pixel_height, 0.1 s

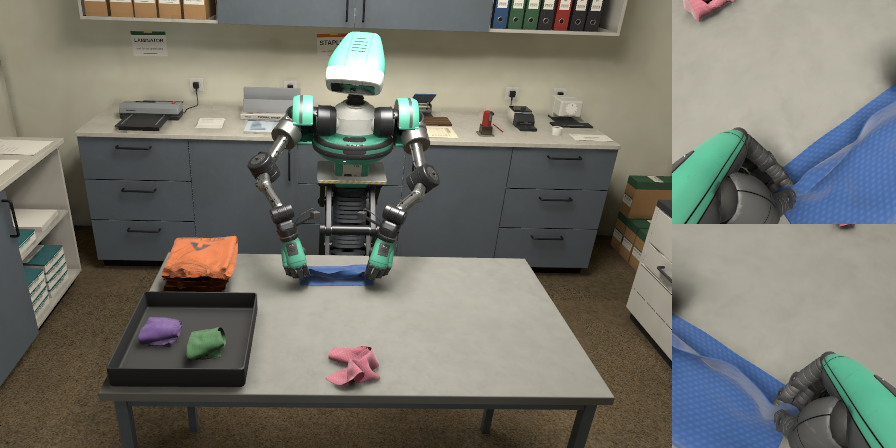R -70 976 1638, 22 86 46, 19 43 -88, 0, tips 14 48 121, 21 58 126, 4 55 125, -13 51 122, -27 53 109. L 137 976 1647, -25 86 44, 12 -42 90, 0, tips 14 -45 122, 16 -58 126, 4 -53 124, -13 -49 122, -28 -50 109. Base. Camera 1012, 1 44 90, 100 -3 0

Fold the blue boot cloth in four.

R304273030510500501500t504520490i499483493m500493497l500500500 L366273031510500501500t504476487i503520492m501507497r500500500l500499500 B500500500
